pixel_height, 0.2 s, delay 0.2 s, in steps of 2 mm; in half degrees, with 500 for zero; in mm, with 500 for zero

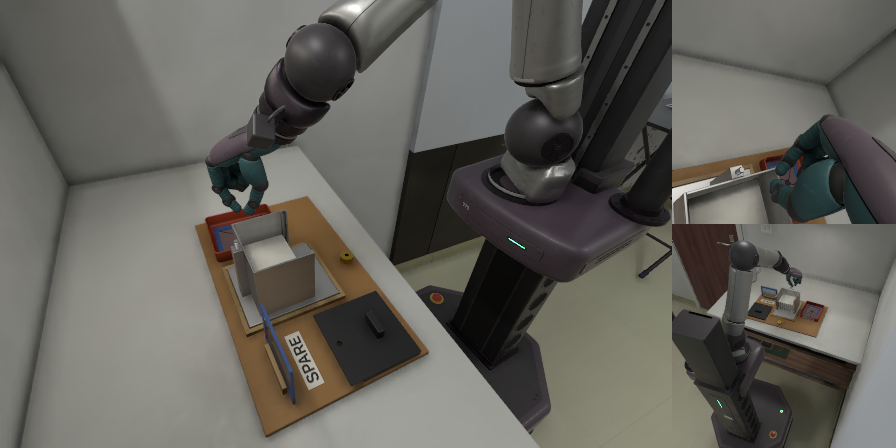R -127 316 420, 0 100 0, -97 0 26, 0, tips 15 37 122, 16 57 123, 7 43 70, -10 40 62, -21 39 56. Camera 1240, 2 63 77, 100 -3 0

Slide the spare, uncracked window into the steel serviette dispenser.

R256254462500459500502t500494502i499505502m500500504r500501502l500499504
